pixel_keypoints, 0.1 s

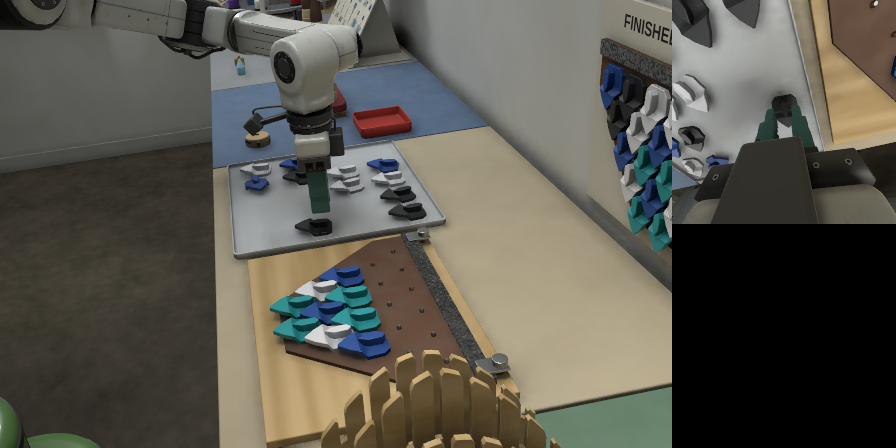R -25 -37 1067, 10 87 48, 2 48 -88, 23. Base. Camera 1334, -10 -87 -48

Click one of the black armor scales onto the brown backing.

R476369506485465506485484506 B500500500
